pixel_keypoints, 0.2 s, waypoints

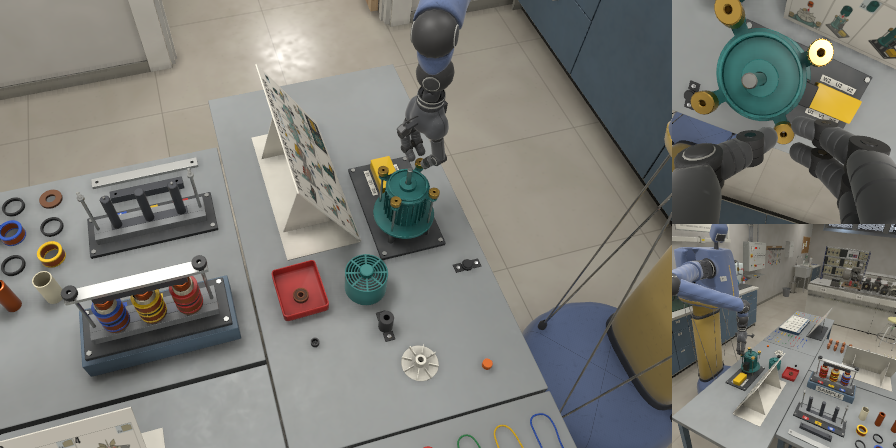R 202 -160 1496, 1 55 83, -57 -68 46, 13, tips 0 -18 176, 15 17 178, -15 17 178. Base. Camera 1357, 0 -56 -83

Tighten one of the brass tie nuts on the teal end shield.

R589346501590403502577393499t500500500i500499500m500499500 B500500500
